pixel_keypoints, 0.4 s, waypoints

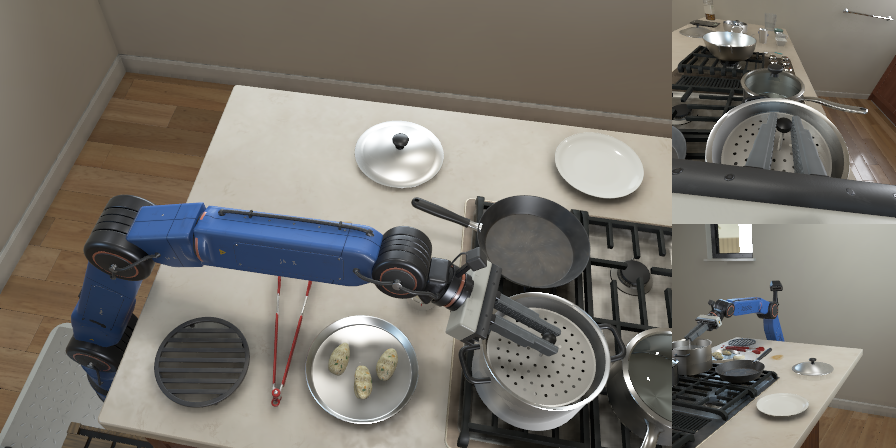R 342 186 979, 88 47 13, -33 77 -54, 21. Camera 2017, -1 -57 -82

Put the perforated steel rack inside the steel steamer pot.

R646637529706678526704694538
